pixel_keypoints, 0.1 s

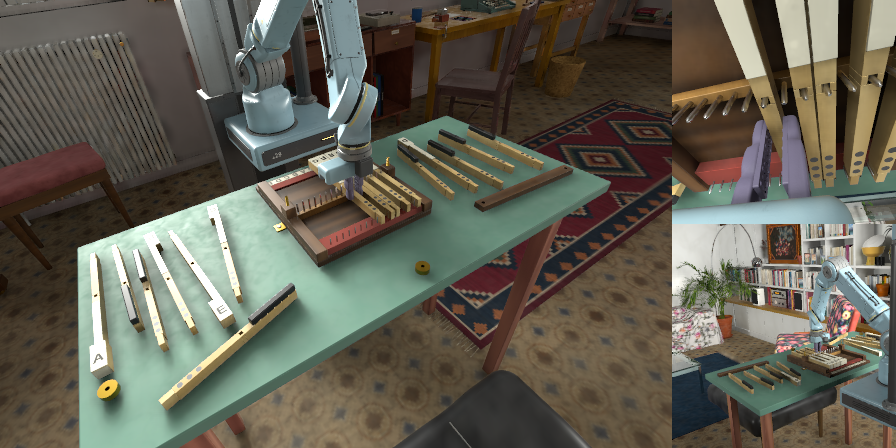R 45 -72 762, 8 77 63, 85 -38 36, 11. Base. Camera 479, -8 -77 -63

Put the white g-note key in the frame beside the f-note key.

R517374500515452503523447497 B500500500
